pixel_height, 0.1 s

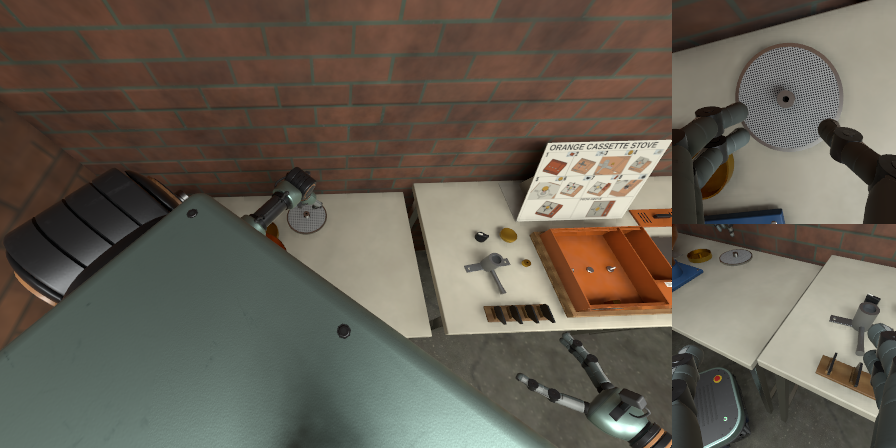R 473 638 6, -44 47 76, 86 -3 52, 126, tips 0 -75 146, 12 74 147, -12 74 147. L -117 781 519, -7 94 33, 97 14 -21, 55, tips 0 36 146, 12 -36 146, -12 -36 147. Base. Camera 916, 0 87 49, 100 0 0

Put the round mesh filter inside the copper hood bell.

R546359278500500500500 L305205096489481491501t500500500i500500500m500499500 B500500500
